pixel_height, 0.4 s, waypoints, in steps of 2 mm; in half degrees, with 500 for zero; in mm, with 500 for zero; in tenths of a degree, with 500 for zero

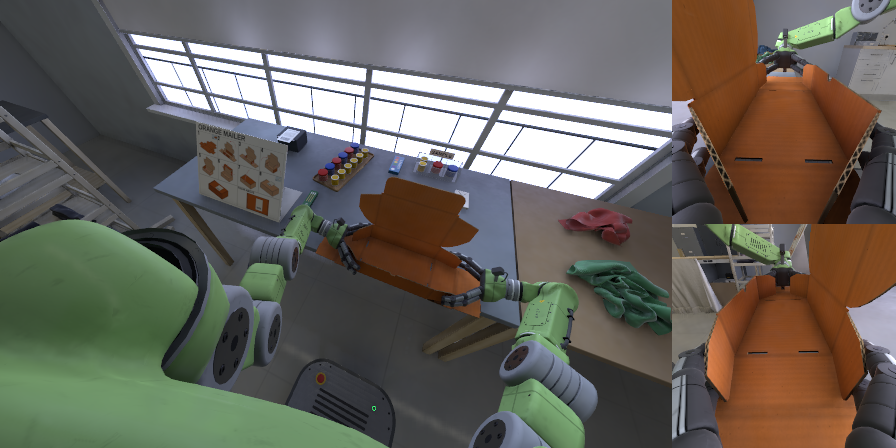R 359 674 310, -86 34 38, 41 0 91, 126, tips 18 -82 141, 18 83 140, -18 80 142, -18 -78 143. L 108 680 421, 89 22 -39, -40 0 -92, 126, tips 19 89 136, 18 -91 136, -18 -91 136, -18 92 135. Base. Camera 1491, 0 79 62, 100 0 0

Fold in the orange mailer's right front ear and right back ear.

R447277408500500500499t500509505i500490506m500491505r500509505 L366248405t500499500i500501500m500501500r500499500 B500499500
